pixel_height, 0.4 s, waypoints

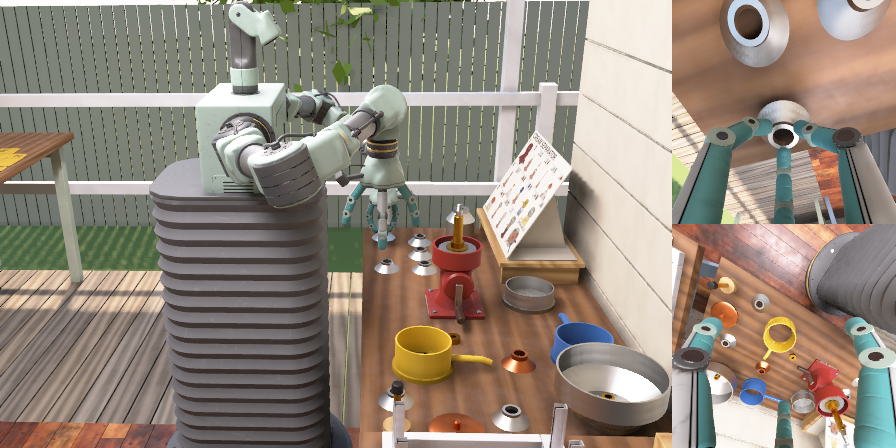R 85 510 1296, 0 100 0, 4 0 100, 142, tips 0 -82 147, 71 41 147, -71 41 147. L 142 819 2056, 0 100 0, 16 0 -99, 29, tips 0 21 146, 20 -12 146, -20 -12 146. Base. Camera 861, 0 36 93, 100 1 0

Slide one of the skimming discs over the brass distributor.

R380226351500500500500 L386200144500500500486t500489496i488507494m515509493 B500500501
